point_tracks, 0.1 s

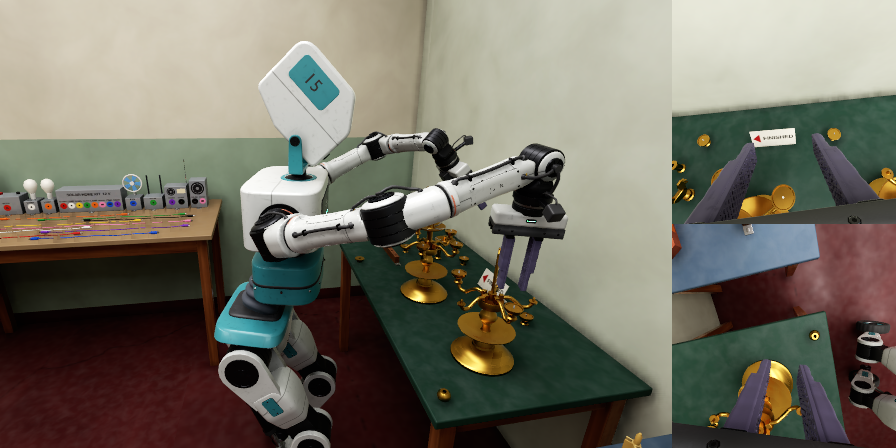R 371 123 811, -1 91 41, -98 -8 15, 32. L 458 -73 1265, 61 68 40, 24 33 -91, 68. Base. Camera 741, 2 -94 -34
0: (523.3, 230.0, 0.761)
1: (524.1, 282.7, 0.807)
2: (498.0, 280.0, 0.815)
10: (456.4, 174.0, 1.217)
11: (481.9, 204.4, 1.225)
12: (466.7, 197.2, 1.305)
base: (0.000, 0.000, 0.000)

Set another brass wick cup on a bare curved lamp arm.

0: (523.2, 230.0, 0.761)
1: (524.0, 282.7, 0.807)
2: (498.0, 280.1, 0.815)
10: (458.6, 168.5, 1.256)
11: (483.0, 197.3, 1.272)
12: (465.9, 190.9, 1.350)
